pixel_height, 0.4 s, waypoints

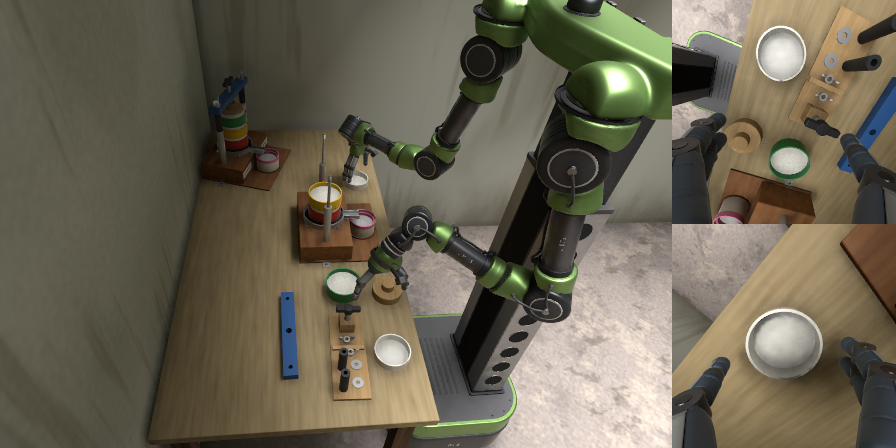R 146 1069 1482, 0 100 0, -57 0 -82, 120, tips 0 -69 146, 12 68 147, -12 68 147. L 174 950 779, 0 100 0, -93 0 -36, 125, tips 0 72 145, 12 -70 147, -12 -70 146. Base. Camera 1135, 4 68 73, 100 -6 0

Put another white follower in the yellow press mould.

R355176031500500500501t500500500i500500500m500500500 L379288185500500500501t500501500i500500500m500500500 B500500500
